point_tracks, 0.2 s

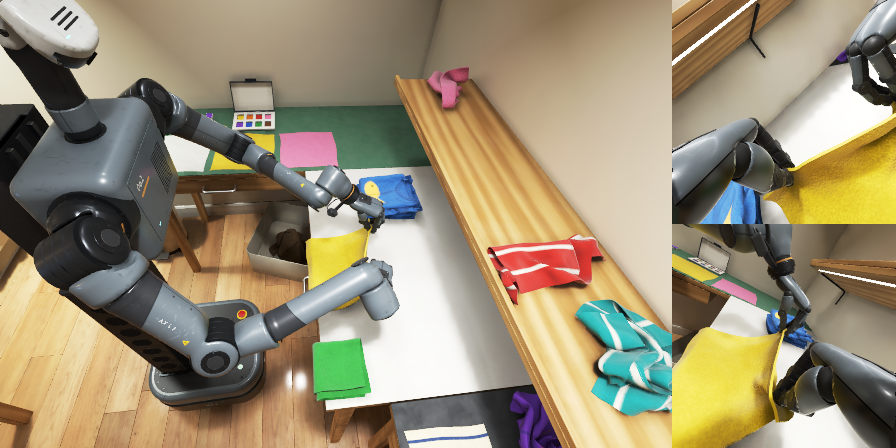R 94 165 933, -12 46 88, 35 -81 47, 0, tips 12 45 123, 23 45 123, 6 57 125, -13 47 121. L 114 13 1041, 12 65 75, -99 0 16, 0, tips 15 -39 124, 24 -51 125, 6 -53 127, -13 -47 121. Base. Camera 1721, 5 -64 -77
0: (377.5, 266.3, 0.827)
1: (366.7, 283.6, 0.928)
2: (368.8, 277.4, 0.938)
3: (0.012, 0.045, 0.123)
4: (0.023, 0.045, 0.123)
5: (0.006, 0.057, 0.125)
6: (-0.013, 0.047, 0.121)
10: (369.1, 201.1, 0.951)
11: (367.6, 227.2, 1.042)
12: (373.8, 227.2, 1.039)
13: (0.015, -0.039, 0.124)
14: (0.024, -0.051, 0.125)
15: (0.006, -0.053, 0.127)
16: (-0.013, -0.047, 0.121)
base: (0.000, 0.000, 0.000)

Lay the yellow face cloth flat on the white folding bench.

0: (378.6, 266.6, 0.829)
1: (367.7, 283.9, 0.930)
2: (369.8, 277.6, 0.940)
3: (0.023, 0.081, 0.102)
4: (0.022, 0.027, 0.113)
5: (0.006, 0.043, 0.119)
6: (-0.012, 0.047, 0.121)
10: (370.3, 201.6, 0.953)
11: (368.3, 227.4, 1.046)
12: (374.5, 227.5, 1.043)
13: (0.023, -0.080, 0.101)
14: (0.022, -0.028, 0.113)
15: (0.006, -0.036, 0.117)
